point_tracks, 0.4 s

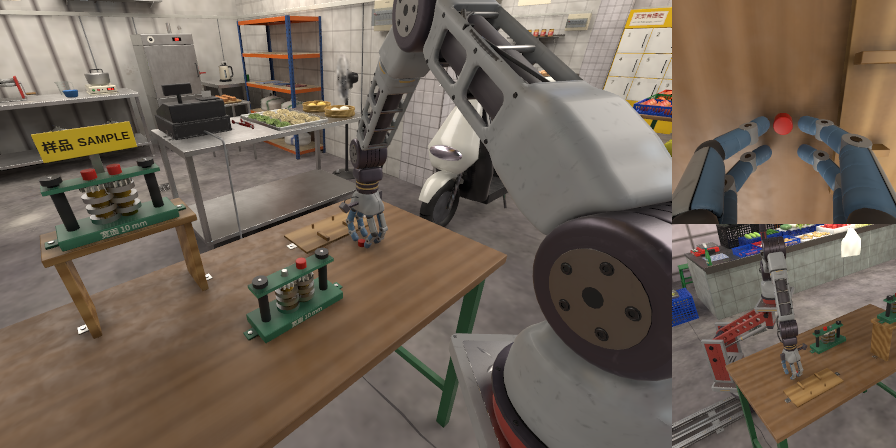R 86 39 948, 3 87 49, -64 -37 68, 31, tips 19 -23 147, 18 24 146, -18 23 146, -18 -23 147. Base. Camera 516, -2 -87 -49
0: (365.9, 198.9, 0.889)
1: (371.3, 240.2, 0.931)
2: (359.0, 233.3, 0.966)
3: (0.019, -0.023, 0.147)
4: (0.018, 0.024, 0.146)
5: (-0.018, 0.023, 0.146)
6: (-0.018, -0.023, 0.147)
base: (0.000, 0.000, 0.000)

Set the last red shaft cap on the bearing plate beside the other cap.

0: (365.9, 198.9, 0.889)
1: (369.6, 239.3, 0.936)
2: (360.6, 234.2, 0.961)
3: (0.019, -0.015, 0.147)
4: (0.018, 0.018, 0.146)
5: (-0.018, 0.017, 0.146)
6: (-0.018, -0.015, 0.147)
